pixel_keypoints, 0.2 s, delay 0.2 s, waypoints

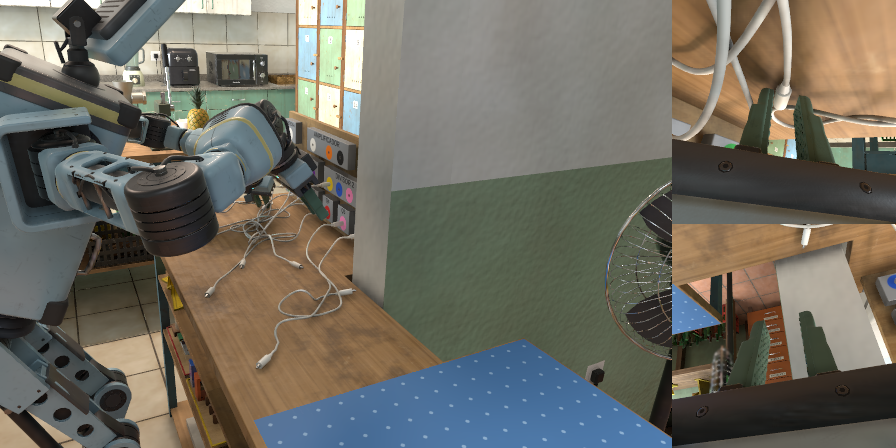R -36 -28 1035, 49 69 53, -44 -33 83, 28. L -238 -67 1739, 14 58 80, -96 -12 26, 20. Base. Camera 568, 3 -94 -35

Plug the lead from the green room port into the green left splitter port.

R448408500486483500476472500 L417435501424469499430470502 B500500500
